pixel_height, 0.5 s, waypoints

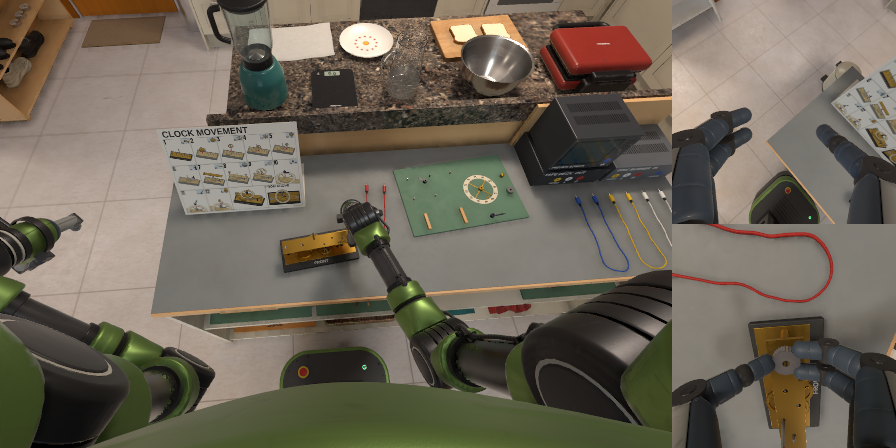R 49 919 425, 1 100 0, 21 0 -98, 15, tips 0 -16 129, 12 16 130, -12 15 130. L -559 588 253, -41 84 36, 66 0 75, 67, tips 0 43 145, 12 -41 147, -12 -41 147. Base. Camera 1002, 0 90 45, 100 0 0

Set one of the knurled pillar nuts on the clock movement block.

R350233075500500501485t500506497i500497498m500495498 L053240415500500500499t500500500i500500500m500500500 B500500500
